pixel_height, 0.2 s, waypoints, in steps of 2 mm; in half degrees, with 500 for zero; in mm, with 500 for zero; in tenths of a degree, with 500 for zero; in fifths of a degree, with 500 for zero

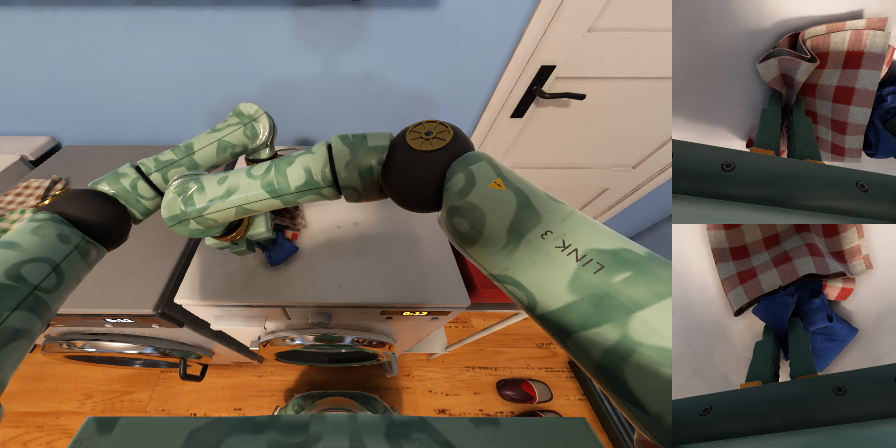R -162 418 278, 12 94 32, 97 -17 15, 10. L -156 432 388, 1 99 -13, -3 -13 -99, 8. Base. Head 0 52. Camera 1297, 0 78 62, 100 0 0

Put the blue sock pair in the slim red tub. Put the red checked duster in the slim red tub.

R262240442500500500495 L274208434500500500499 B500500500 E501500
